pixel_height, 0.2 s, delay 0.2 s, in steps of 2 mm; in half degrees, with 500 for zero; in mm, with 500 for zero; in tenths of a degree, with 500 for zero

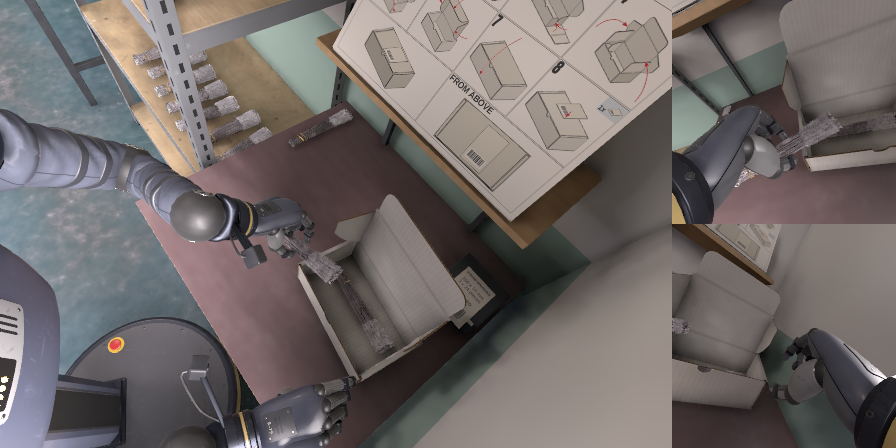R 76 610 38, 63 71 32, 71 -69 12, 25, tips 15 19 125, 15 75 125, 6 43 75, -10 40 66, -21 39 59. L 8 630 283, 32 94 -13, -71 14 -69, 16, tips 16 -25 124, 15 -67 125, 6 -45 63, -10 -43 56, -22 -42 51. Base. Camera 1528, 11 88 46, 99 -13 0

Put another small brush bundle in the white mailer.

R334384459500500500499t500500500i499500501m500500500r500500500l500500500 L331284452506527503485t501483496i501515496m500501500r500500500l501500500 B500500500
